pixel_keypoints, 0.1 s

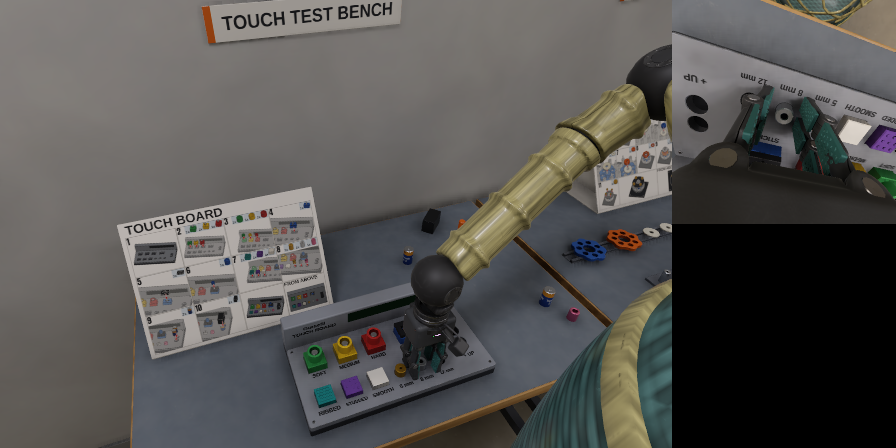R 174 277 865, 2 79 62, -94 21 -25, 37. Base. Camera 799, -1 -79 -61

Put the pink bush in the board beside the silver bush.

R595632488602684490575698488 B500500500
